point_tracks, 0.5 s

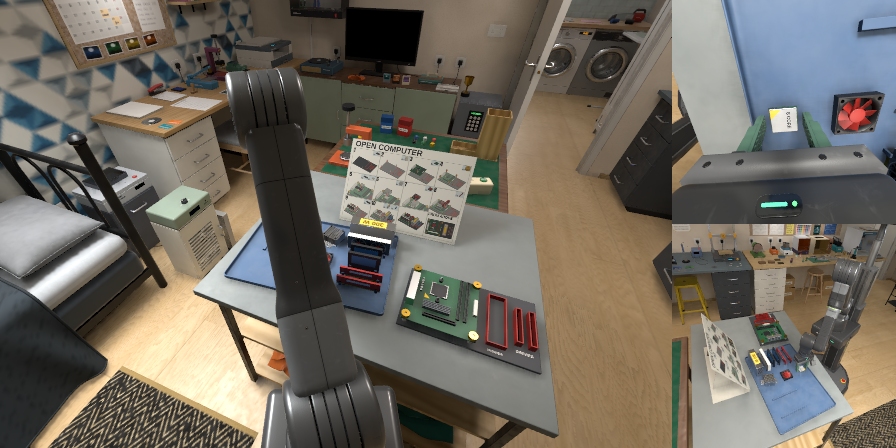R -73 170 904, 1 76 65, 28 -63 73, 52. Base. Camera 744, 0 -76 -65
0: (307.8, 251.9, 0.826)
1: (306.2, 289.4, 0.878)
2: (314.4, 270.9, 0.931)
base: (0.000, 0.000, 0.000)

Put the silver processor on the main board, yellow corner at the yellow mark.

0: (308.1, 252.0, 0.826)
1: (308.5, 284.2, 0.892)
2: (312.2, 275.9, 0.916)
